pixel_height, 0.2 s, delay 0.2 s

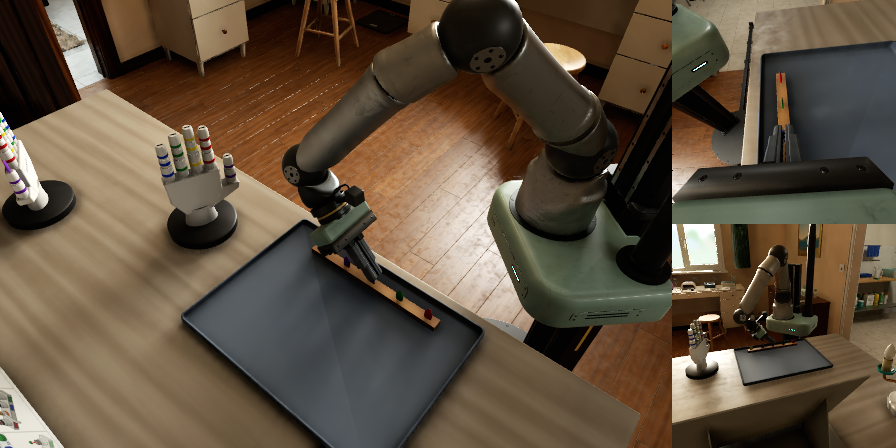R 69 697 574, 54 71 -46, -65 0 -76, 3. Base. Camera 743, 0 71 70, 100 -1 0

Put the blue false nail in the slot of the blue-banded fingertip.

R357242116500516499497 B500500500
